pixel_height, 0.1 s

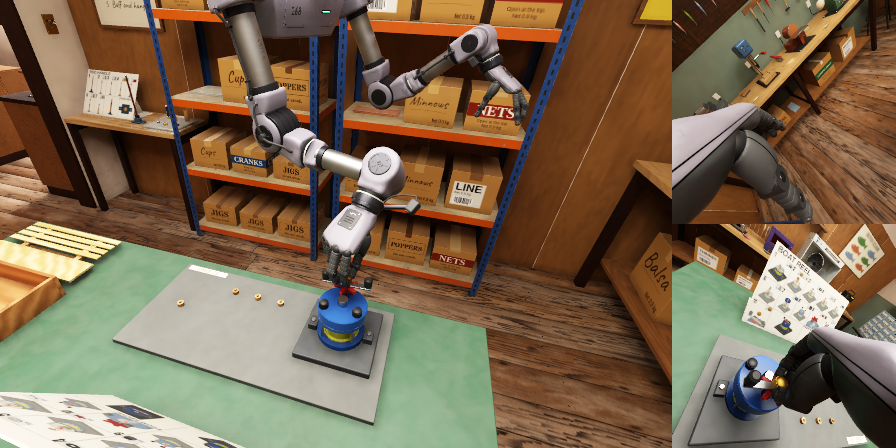R 41 448 498, -4 100 -7, -62 -8 -78, 12, tips 14 33 124, 22 60 125, 5 59 124, -12 42 57, -28 39 52. L 495 258 1014, 0 100 0, -83 0 55, 96, tips 15 12 123, 26 -105 124, 5 -106 125, -16 -106 122, -40 -102 103. Base. Camera 612, 2 55 84, 100 -4 0

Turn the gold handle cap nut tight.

R347276164500542501488t501504499i500498499m500498499r500499500l500499500 L497116354500500500500 B500500500
